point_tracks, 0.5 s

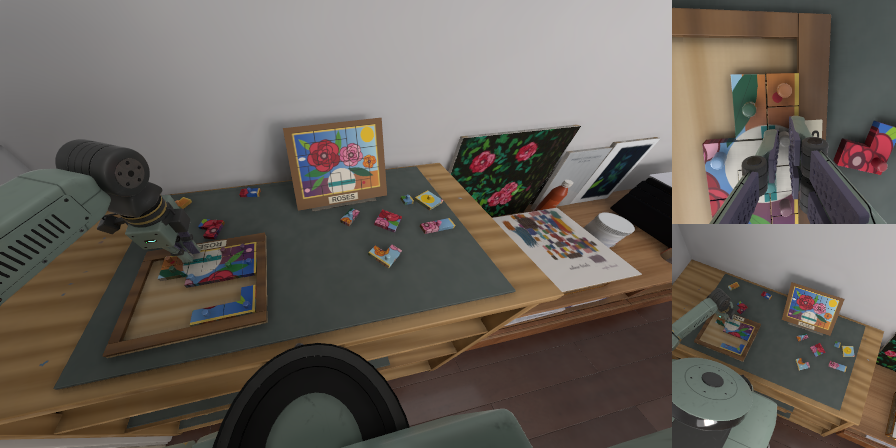R -341 66 509, -9 58 81, -20 -81 56, 9. Base. Camera 466, 0 -68 -73
0: (156.0, 220.8, 0.412)
1: (184.1, 257.5, 0.501)
2: (186.3, 246.4, 0.517)
base: (0.000, 0.000, 0.000)

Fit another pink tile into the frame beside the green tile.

0: (156.3, 221.4, 0.413)
1: (183.7, 261.0, 0.498)
2: (187.1, 244.0, 0.522)
